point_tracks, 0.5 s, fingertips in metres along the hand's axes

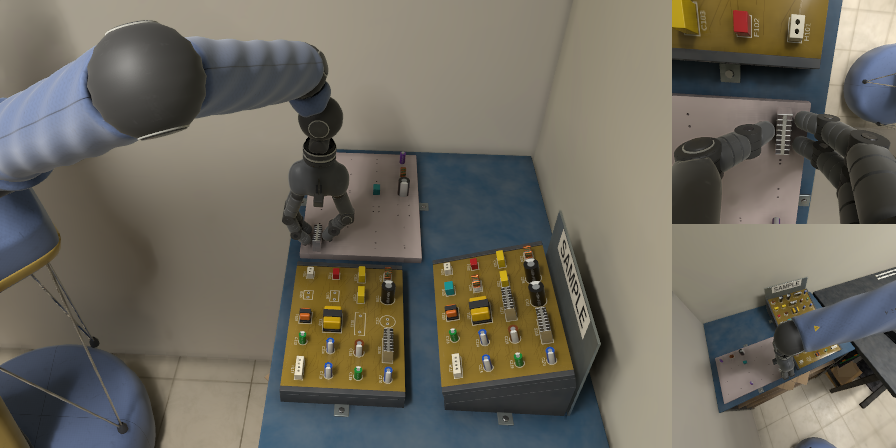R -37 14 1318, -4 74 67, -100 -7 1, 20, tips 0 -22 176, 15 21 178, -15 21 178. Base. Camera 928, 0 -74 -67
0: (317.7, 182.6, 1.238)
1: (326.3, 231.0, 1.318)
2: (306.0, 229.7, 1.318)
3 thumb: (0.000, -0.022, 0.176)
4 index: (0.015, 0.021, 0.178)
5 middle: (-0.015, 0.021, 0.178)
base: (0.000, 0.000, 0.000)

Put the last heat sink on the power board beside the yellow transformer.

0: (317.7, 182.4, 1.238)
1: (323.6, 230.6, 1.318)
2: (308.9, 229.7, 1.318)
3 thumb: (0.000, -0.016, 0.177)
4 index: (0.015, 0.015, 0.178)
5 middle: (-0.015, 0.015, 0.178)
